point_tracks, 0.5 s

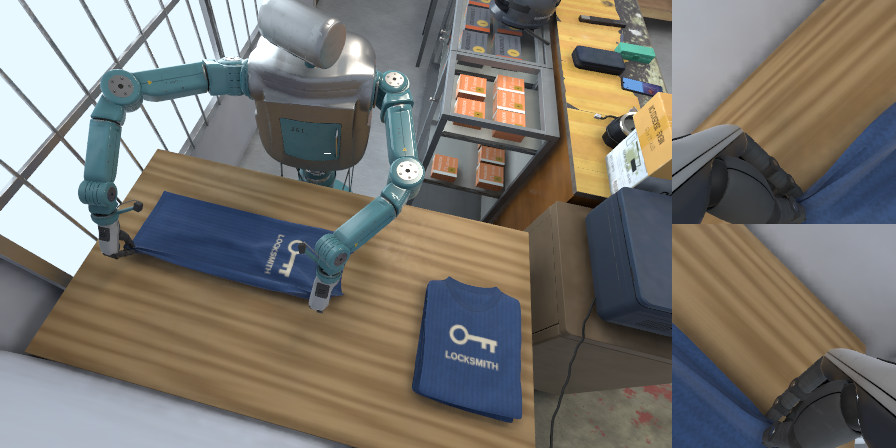R -635 78 1076, 1 30 95, -24 93 -29, 0, tips 14 36 126, 22 52 126, 3 50 126. L -47 220 1024, 1 30 95, 24 -93 29, 0, tips 14 -36 126, 21 -51 126, 4 -50 126. Base. Camera 1045, 4 -49 -87
0: (103.6, 237.9, 0.962)
1: (130.1, 245.1, 1.079)
2: (127.4, 251.3, 1.074)
3: (0.014, 0.036, 0.126)
4: (0.022, 0.052, 0.126)
5: (0.003, 0.050, 0.126)
10: (316.7, 293.6, 0.910)
11: (319.9, 294.6, 1.027)
12: (318.2, 301.4, 1.021)
13: (0.014, -0.036, 0.126)
14: (0.021, -0.051, 0.126)
15: (0.004, -0.050, 0.126)
base: (0.000, 0.000, 0.000)

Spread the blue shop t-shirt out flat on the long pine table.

0: (102.1, 247.4, 0.963)
1: (128.7, 253.6, 1.080)
2: (126.0, 259.8, 1.075)
3: (0.021, 0.080, 0.102)
4: (0.018, 0.025, 0.111)
5: (0.006, 0.035, 0.117)
10: (314.1, 303.3, 0.911)
11: (317.7, 303.4, 1.028)
12: (316.0, 310.2, 1.022)
13: (0.020, -0.081, 0.101)
14: (0.018, -0.022, 0.110)
15: (0.006, -0.035, 0.118)
